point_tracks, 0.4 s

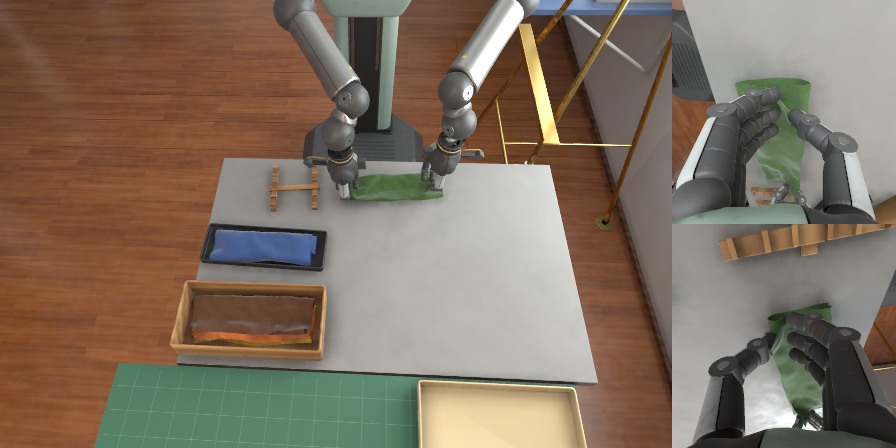R 28 -92 1310, 11 47 87, 6 -88 47, 8, tips 0 -15 145, 23 12 146, 0 11 146, -23 12 146. L 257 -113 1312, -7 49 87, -5 87 -49, 9, tips 0 14 145, 23 -13 147, 0 -12 147, -23 -12 147. Base. Camera 1870, -4 -54 -84
0: (341.3, 161.8, 1.205)
1: (345.4, 192.8, 1.303)
2: (345.9, 183.6, 1.316)
3: (0.000, -0.015, 0.145)
4: (0.023, 0.012, 0.146)
5: (0.000, 0.011, 0.146)
6: (-0.023, 0.012, 0.146)
10: (444.3, 152.4, 1.207)
11: (432.5, 184.8, 1.305)
12: (432.0, 175.8, 1.319)
13: (0.000, 0.014, 0.145)
14: (0.023, -0.013, 0.147)
15: (0.000, -0.012, 0.147)
16: (-0.023, -0.012, 0.147)
base: (0.000, 0.000, 0.000)

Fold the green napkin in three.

0: (342.7, 163.2, 1.201)
1: (345.8, 197.3, 1.294)
2: (346.6, 184.9, 1.314)
3: (0.000, -0.020, 0.145)
4: (0.023, 0.019, 0.146)
5: (0.000, 0.019, 0.147)
6: (-0.023, 0.019, 0.146)
10: (443.6, 153.7, 1.204)
11: (432.9, 188.7, 1.296)
12: (432.2, 177.3, 1.316)
13: (0.000, 0.019, 0.145)
14: (0.023, -0.018, 0.147)
15: (0.000, -0.018, 0.146)
16: (-0.023, -0.018, 0.147)
base: (0.000, 0.000, 0.001)
